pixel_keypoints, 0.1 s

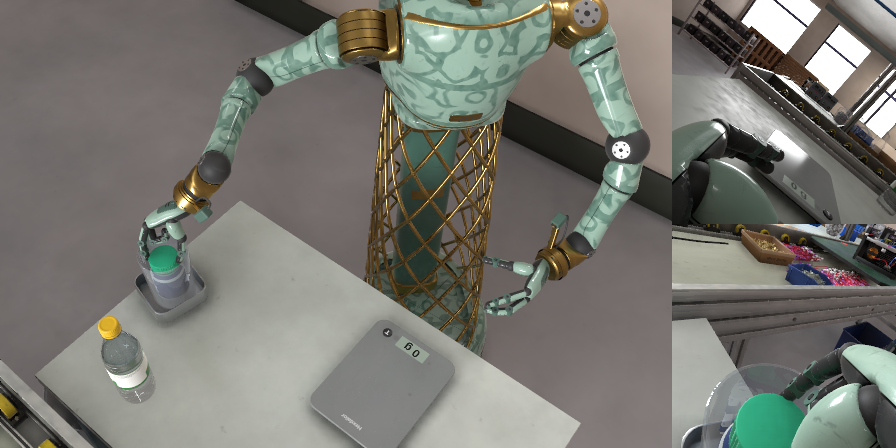R -310 58 1322, -4 89 46, -99 -8 8, 30, tips 14 11 104, 13 69 105, 5 38 52. L 277 107 1328, -99 -1 11, 7 -79 61, 81, tips 13 11 103, 17 -89 104, 3 -89 105. Camera 1182, -1 -63 -78

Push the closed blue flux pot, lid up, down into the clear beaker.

R323457500337547500319545500t500517497i501482498m500500500 L719588500650552500653622500t500500500i500500500m500500500
